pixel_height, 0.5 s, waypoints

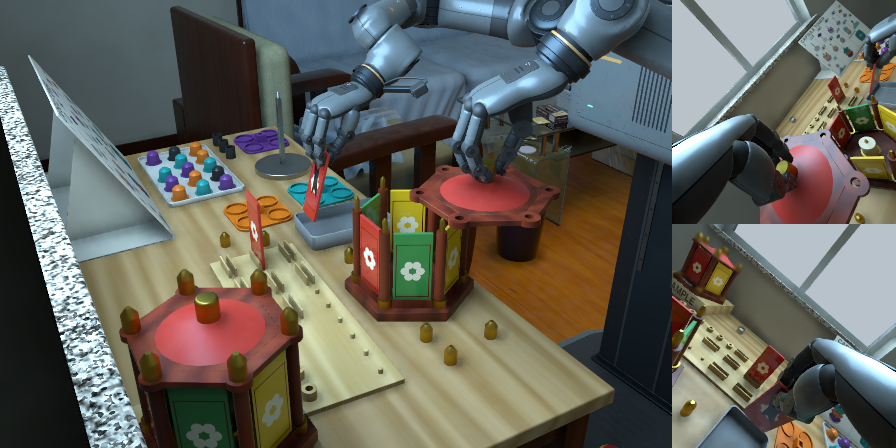R -34 471 1102, -29 94 -18, -80 -34 -50, 0, tips 17 38 123, 24 55 124, 6 52 125, -13 49 121. L 175 349 786, -7 100 -2, 100 7 5, 13, tips 16 -32 123, 25 -62 125, 6 -63 125, -13 -56 121. Base. Camera 627, -1 48 88, 100 3 0

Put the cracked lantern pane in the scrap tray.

R324177117500499500500t503528487i499484493m500491495r500496498 L487162278500500500487t506466484i498521491m500514494r500499500 B500500500
